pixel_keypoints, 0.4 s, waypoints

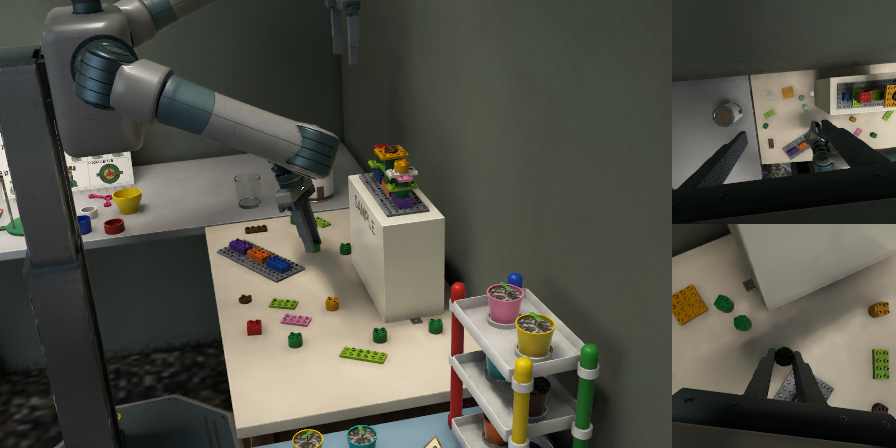R -59 51 1971, 30 90 30, -36 40 -84, 30. L 25 -433 1962, 5 91 41, 28 38 -88, 128. Base. Camera 911, -5 -91 -41

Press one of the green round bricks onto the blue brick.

R433461496449526484443530498 L507174500517255500501238500 B500500500
